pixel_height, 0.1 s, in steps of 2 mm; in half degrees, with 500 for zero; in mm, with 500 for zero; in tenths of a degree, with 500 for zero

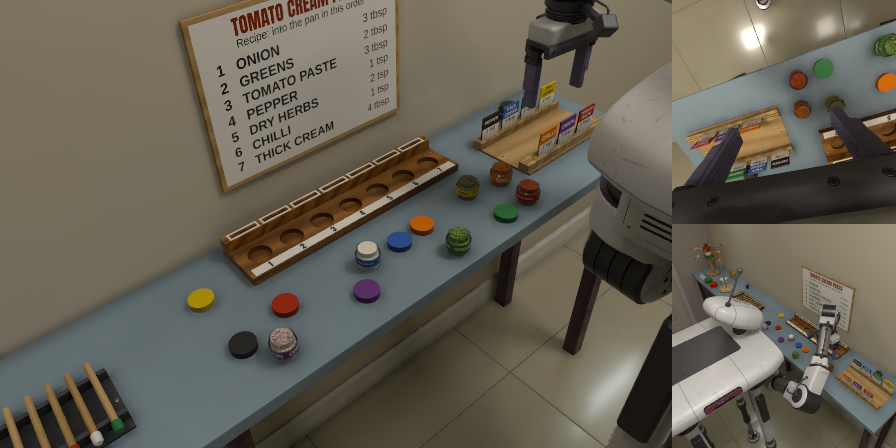R 323 448 862, 0 100 0, -85 0 -53, 99. Base. Camera 1379, -5 63 77, 100 8 0

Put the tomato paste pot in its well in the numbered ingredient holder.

R549103453500518500460
